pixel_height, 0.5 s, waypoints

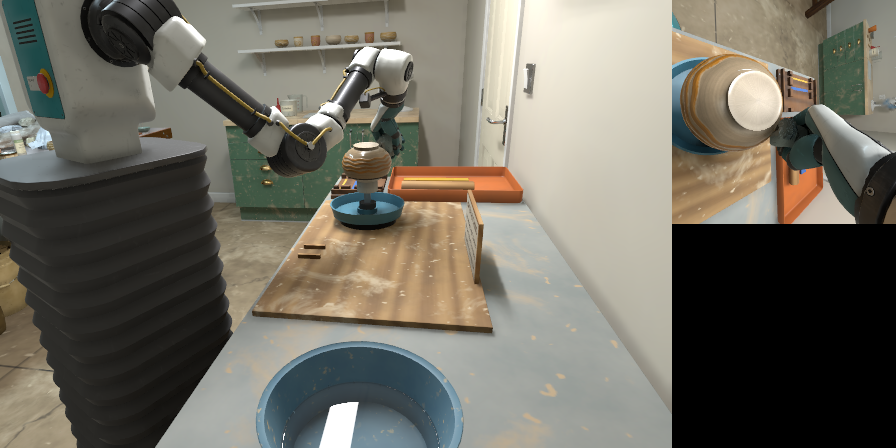R 146 230 1095, 42 91 2, -55 24 80, 0, tips 15 47 121, 23 58 125, 4 57 125, -12 53 121, -27 55 109. Base. Camera 412, -2 36 93, 100 5 0

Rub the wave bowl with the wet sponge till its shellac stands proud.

R381146192504474495500t503519491i498483493m500492496r500500500 B500500500
